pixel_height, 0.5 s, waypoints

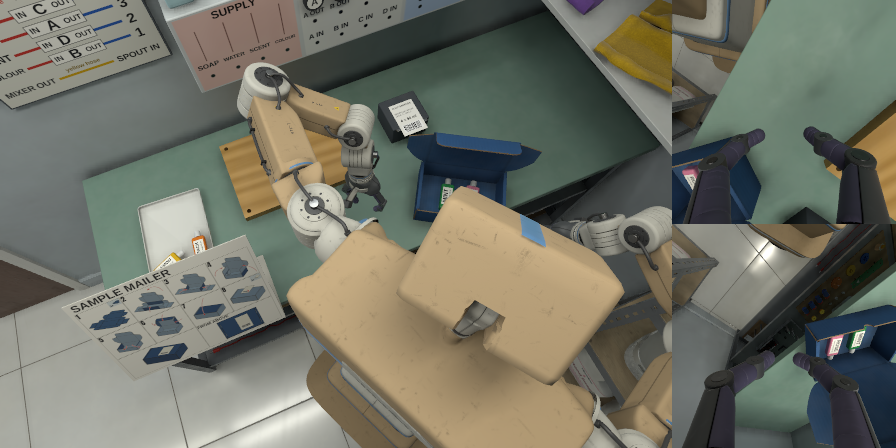R 472 1018 372, -8 94 34, -91 -20 35, 20, tips 0 -19 146, 0 18 146. L 34 1067 490, 9 99 -6, -88 11 46, 44, tips 0 31 146, 0 -30 147. Base. Camera 1173, -4 93 38, 100 4 0

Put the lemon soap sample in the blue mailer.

R546235155500500500499t500500500i500500500 L289221094485515511501t500500500 B500500500
